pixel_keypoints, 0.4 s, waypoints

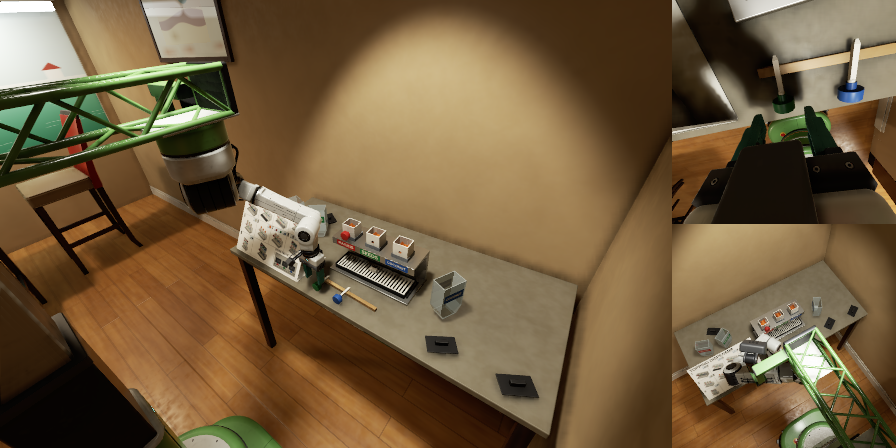R -83 209 1176, 8 83 55, 75 31 -58, 57. Base. Camera 890, -8 -83 -55

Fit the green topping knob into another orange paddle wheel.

R476557524473585523486598524 B500500500
